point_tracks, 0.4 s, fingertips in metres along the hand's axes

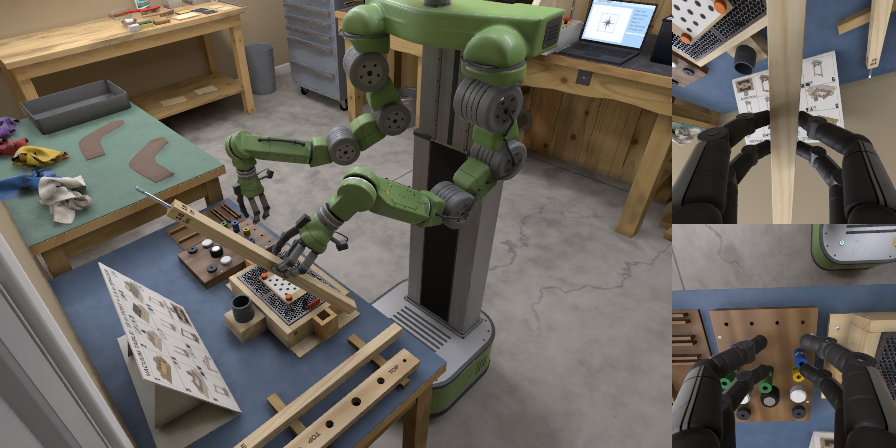R -265 -30 1533, 6 80 59, 65 42 -63, 33, tips 19 -25 147, 18 25 146, -18 25 147, -18 -25 147. L -124 92 1066, -68 66 31, 19 57 -80, 21, tips 19 18 146, 18 -19 146, -18 -18 146, -18 19 146. Base. Camera 1663, -6 -80 -60
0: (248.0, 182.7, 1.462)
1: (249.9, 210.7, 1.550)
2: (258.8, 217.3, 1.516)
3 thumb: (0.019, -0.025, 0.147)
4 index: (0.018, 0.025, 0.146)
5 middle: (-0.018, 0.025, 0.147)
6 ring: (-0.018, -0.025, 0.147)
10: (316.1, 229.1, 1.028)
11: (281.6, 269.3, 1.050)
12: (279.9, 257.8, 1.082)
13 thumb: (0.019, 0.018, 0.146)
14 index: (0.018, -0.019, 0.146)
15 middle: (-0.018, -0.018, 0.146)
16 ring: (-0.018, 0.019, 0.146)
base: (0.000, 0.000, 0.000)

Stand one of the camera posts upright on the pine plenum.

0: (248.0, 182.7, 1.462)
1: (250.0, 210.7, 1.550)
2: (258.8, 217.3, 1.516)
10: (312.4, 216.9, 1.032)
11: (270.0, 243.7, 1.067)
12: (271.8, 236.4, 1.088)
13 thumb: (0.018, -0.013, 0.129)
14 index: (0.018, 0.025, 0.118)
15 middle: (-0.018, 0.027, 0.118)
16 ring: (-0.018, -0.024, 0.119)
